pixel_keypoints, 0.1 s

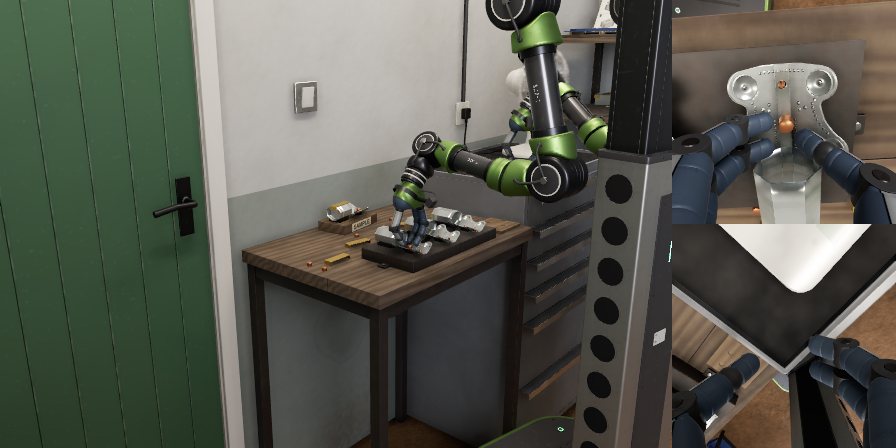R 567 -198 1967, 2 96 28, 100 -3 3, 39, tips 0 -29 145, 12 28 146, -12 28 146. L 184 42 1647, 2 96 28, -80 18 -57, 16, tips 0 17 144, 12 -17 146, -12 -15 146. Base. Camera 558, -2 -96 -28

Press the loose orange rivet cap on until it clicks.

R686343500676402500692401500t500500500i500499500m500499500 L571455500561527495580520505t500518501i500488500m500483501 B500500500
